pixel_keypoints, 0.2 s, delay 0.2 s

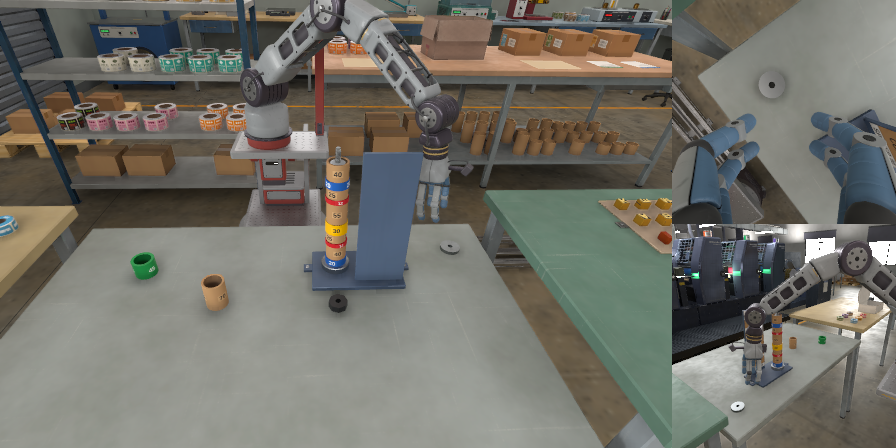R 258 -40 974, 10 85 51, -47 49 -73, 61, tips 18 -39 147, 18 38 146, -18 38 147, -18 -38 147. Base. Camera 1368, 2 -82 -57

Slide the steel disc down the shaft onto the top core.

R620456530613501532611523537t500500500i500500500m500500500r500500500 B500500500
